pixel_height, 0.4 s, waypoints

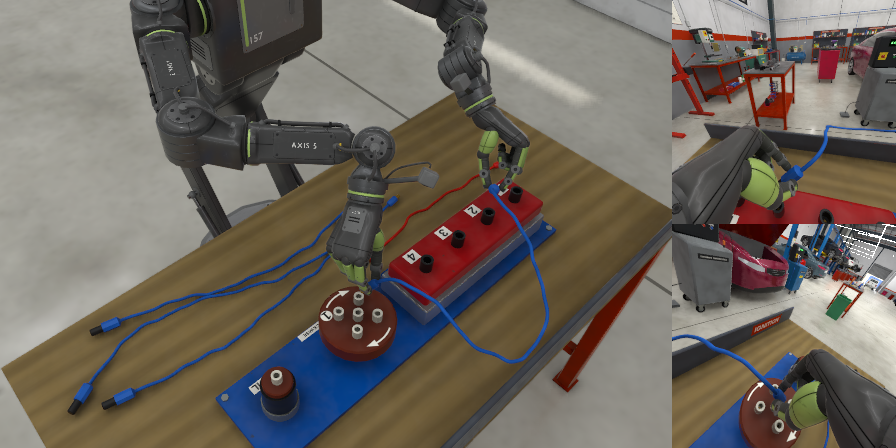R 61 809 574, 21 96 -18, -51 -5 -86, 4, tips 16 33 124, 16 59 126, 7 45 63, -10 43 56, -22 42 51. L 302 776 775, -10 82 -57, -94 11 33, 7, tips 15 -28 125, 16 -55 125, 7 -44 69, -10 -41 61, -22 -40 55. Base. Camera 1004, 0 76 66, 100 0 0

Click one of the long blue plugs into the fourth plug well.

R376291178494519469496t501513496i502486495m500500500r500500500l500500500 L458209219472481517493t502491497i502510496m500500499r500500500l501500500 B500500500
